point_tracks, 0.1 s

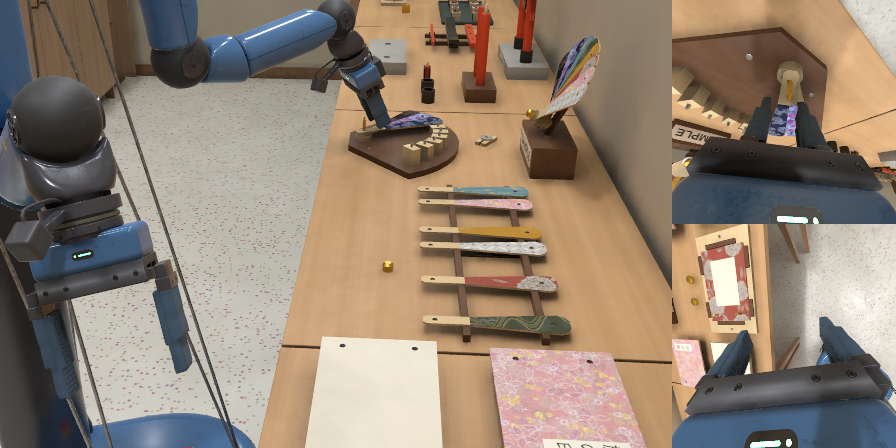R -187 127 721, 23 97 10, -97 23 4, 94. L 85 -215 1642, 38 74 55, -36 -43 83, 36. Base. Camera 1435, 0 -89 -46
0: (87.3, 235.9, 0.709)
1: (185.2, 353.6, 0.719)
2: (60.5, 381.8, 0.723)
10: (355.1, 64.9, 1.576)
11: (371.6, 111.3, 1.665)
12: (382.9, 120.2, 1.619)
base: (0.000, 0.000, 0.000)

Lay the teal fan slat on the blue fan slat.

0: (87.2, 235.9, 0.709)
1: (185.1, 353.6, 0.719)
2: (60.4, 381.9, 0.723)
10: (357.5, 52.0, 1.553)
11: (374.9, 100.0, 1.641)
12: (385.8, 108.7, 1.594)
